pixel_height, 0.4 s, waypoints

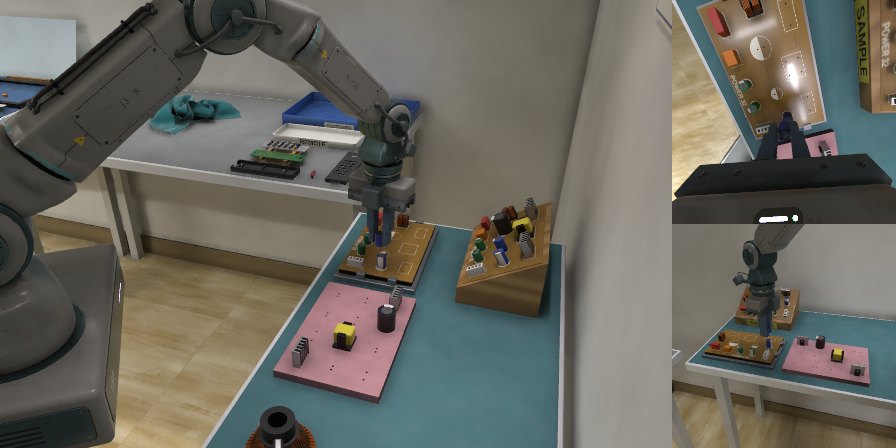R 73 530 888, -1 100 -1, 85 0 -52, 16. Camera 616, -1 49 87, 100 2 0

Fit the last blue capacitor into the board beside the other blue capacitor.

R384229078501478499484
